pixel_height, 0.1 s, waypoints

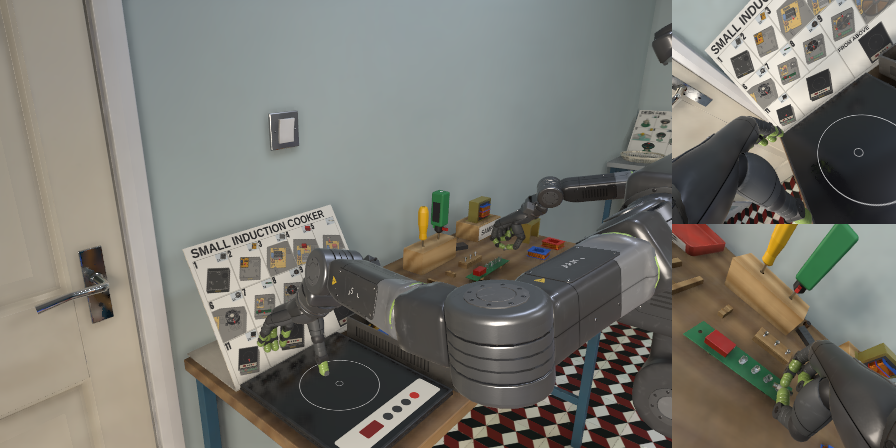R 502 565 1401, 0 100 0, -76 0 65, 0, tips 18 37 106, 20 53 108, 7 45 64, -10 42 57, -22 41 52. L -70 493 750, 0 100 0, 70 0 -71, 96, tips 15 12 123, 21 -106 124, 4 -106 125, -13 -107 122, -28 -104 102. Base. Camera 627, -1 32 95, 100 2 0

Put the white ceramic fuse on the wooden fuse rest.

R475253062500497500500t501504498i500497498m500500500r501499501l501499501 L300353135500501500500 B500500500
